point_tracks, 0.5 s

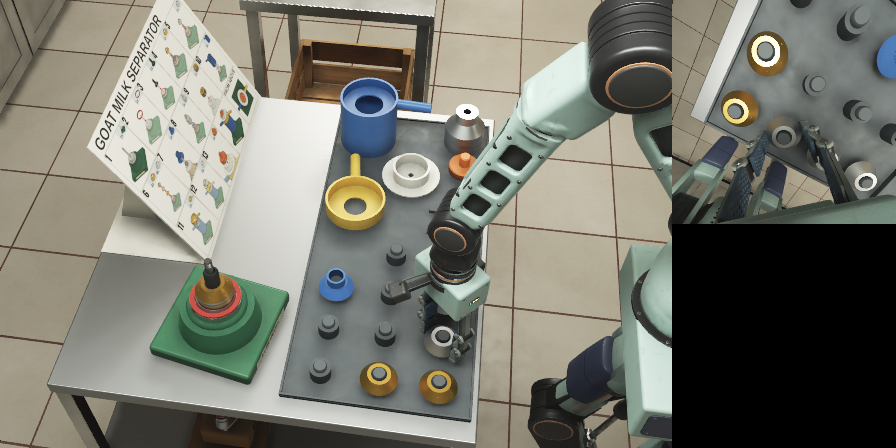R 165 173 1316, 2 63 78, -60 -61 51, 55. Base. Camera 2028, -2 -63 -78
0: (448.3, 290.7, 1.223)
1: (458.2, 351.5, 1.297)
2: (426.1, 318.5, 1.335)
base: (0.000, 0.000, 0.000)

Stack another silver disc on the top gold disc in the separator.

0: (438.0, 274.8, 1.195)
1: (447.7, 336.9, 1.270)
2: (417.2, 305.6, 1.306)
